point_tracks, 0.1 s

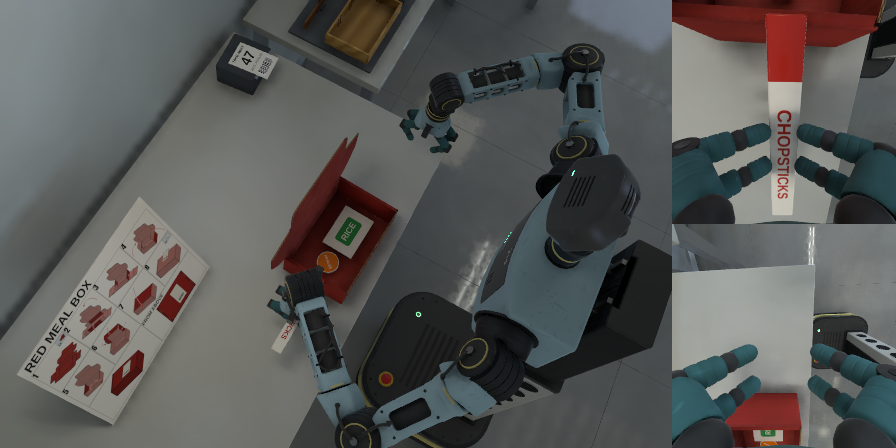R 225 -214 1699, -11 37 92, 86 50 -10, 47, tips 19 -32 116, 19 32 116, -19 32 116, -19 -32 116. L -88 210 1533, -11 38 92, 87 48 -9, 21, tips 19 18 108, 19 -19 108, -19 -19 108, -19 18 109. Base. Camera 1594, 11 -37 -92
0: (434.9, 114.6, 1.589)
1: (411.8, 132.7, 1.703)
2: (434.8, 145.7, 1.696)
3: (0.019, -0.032, 0.116)
4: (0.019, 0.032, 0.116)
5: (-0.019, 0.032, 0.116)
6: (-0.019, -0.032, 0.116)
10: (300.0, 300.2, 1.423)
11: (304.4, 318.6, 1.532)
12: (289.0, 309.9, 1.535)
13: (0.019, 0.018, 0.108)
14: (0.019, -0.019, 0.108)
15: (-0.019, -0.019, 0.108)
16: (-0.019, 0.018, 0.109)
base: (0.000, 0.000, 0.000)

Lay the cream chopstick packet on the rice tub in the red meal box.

0: (434.9, 114.6, 1.589)
1: (411.7, 132.7, 1.703)
2: (434.8, 145.7, 1.696)
3: (0.019, -0.032, 0.115)
4: (0.019, 0.033, 0.115)
5: (-0.019, 0.032, 0.115)
10: (315.4, 273.5, 1.441)
11: (316.2, 291.7, 1.551)
12: (306.5, 286.2, 1.553)
13: (0.019, 0.015, 0.106)
14: (0.019, -0.013, 0.105)
15: (-0.019, -0.013, 0.105)
16: (-0.019, 0.012, 0.105)
